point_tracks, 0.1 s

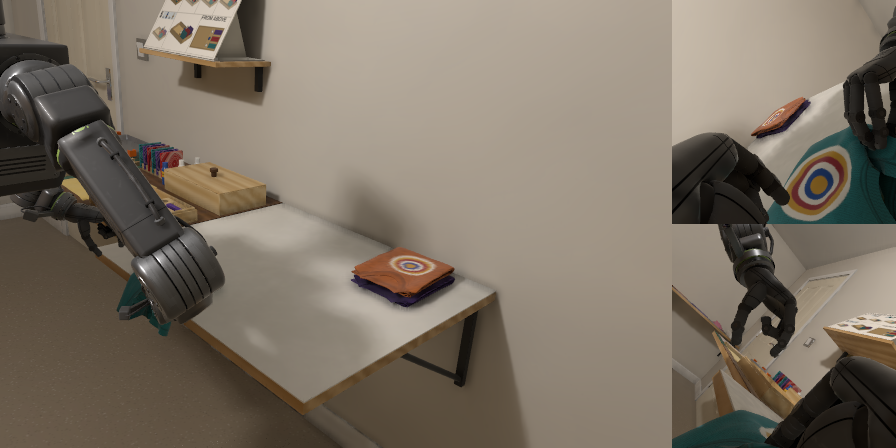R -397 135 1165, -36 46 81, -30 -88 37, 1, tips 12 29 106, 15 43 105, 3 42 107, -11 39 102, -24 40 92. L -504 51 1234, 35 90 26, -93 37 0, 25, tips 12 -13 105, 12 -65 105, 5 -37 62, -8 -34 56, -18 -33 50. Base. Camera 1385, 7 -93 -35
0: (151.2, 264.2, 1.068)
1: (146.9, 292.0, 1.161)
2: (145.2, 282.8, 1.169)
3: (0.012, 0.029, 0.106)
4: (0.015, 0.043, 0.105)
5: (0.003, 0.042, 0.107)
6: (-0.011, 0.039, 0.102)
7: (-0.024, 0.040, 0.092)
10: (82.8, 197.0, 1.202)
11: (98.8, 249.9, 1.234)
12: (117.8, 242.4, 1.234)
13: (0.012, -0.013, 0.105)
14: (0.012, -0.065, 0.105)
15: (0.005, -0.037, 0.062)
16: (-0.008, -0.034, 0.056)
17: (-0.018, -0.033, 0.050)
base: (0.000, 0.000, 0.000)

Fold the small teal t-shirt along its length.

0: (151.2, 264.3, 1.068)
1: (146.9, 291.8, 1.161)
2: (145.2, 283.0, 1.169)
3: (0.015, 0.055, 0.095)
4: (0.017, 0.029, 0.101)
5: (0.004, 0.034, 0.102)
6: (-0.011, 0.038, 0.102)
7: (-0.024, 0.041, 0.092)
10: (87.2, 195.7, 1.192)
11: (101.3, 249.2, 1.225)
12: (121.1, 241.9, 1.230)
13: (0.013, -0.014, 0.104)
14: (0.013, -0.065, 0.105)
15: (0.005, -0.036, 0.063)
16: (-0.009, -0.034, 0.056)
17: (-0.017, -0.033, 0.050)
